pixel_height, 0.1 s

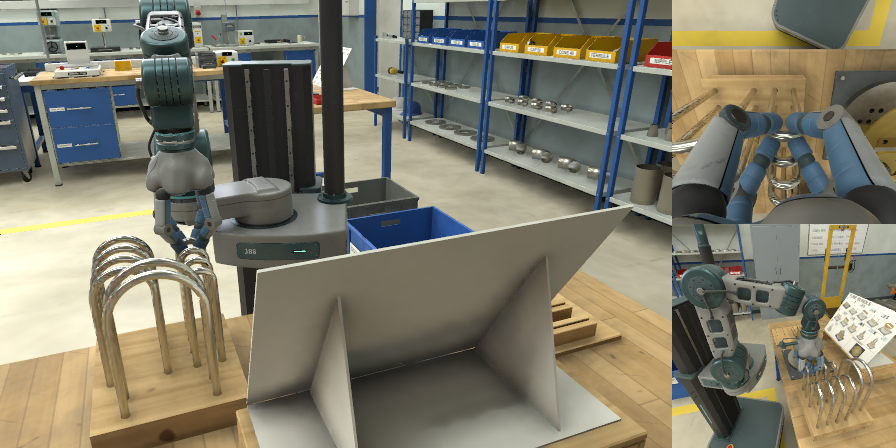R -255 361 835, 0 100 0, 91 0 -42, 16, tips 0 -15 156, 15 0 157, 0 19 157, -19 0 157. Base. Camera 561, -1 37 93, 100 2 0

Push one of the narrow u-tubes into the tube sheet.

R188237203500500500485t500518490i474500483m500472483r528500483 B500500500
